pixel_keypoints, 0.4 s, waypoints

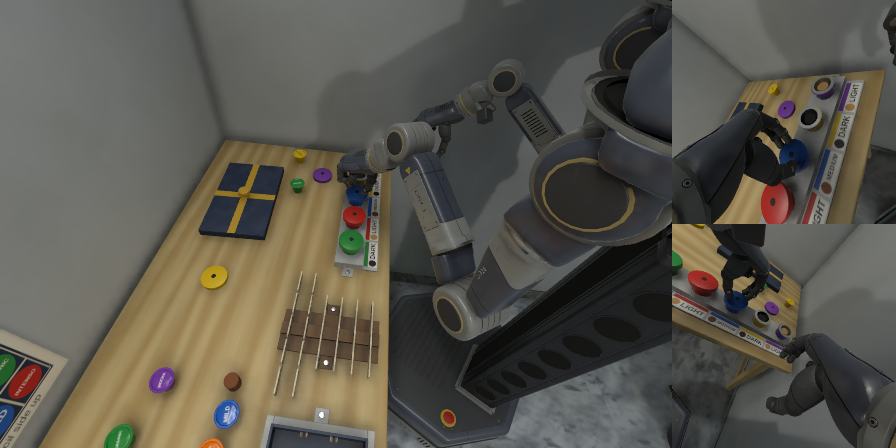R 231 -195 803, -6 63 77, -95 -26 14, 64, tips 15 7 124, 24 86 126, 6 86 126, -10 40 66, -21 39 60. L 53 -93 757, -6 62 78, 67 60 -43, 26, tips 15 -25 124, 24 -67 125, 6 -66 125, -10 -40 66, -21 -39 59. Base. Camera 595, 4 -63 -77

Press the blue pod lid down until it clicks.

R600327499600394500572385499t500500500i500500500m500500500r500500500l500500500 L525392516528459512513441516t500499500i501499501m500498500r500500500l500500501 B500500500
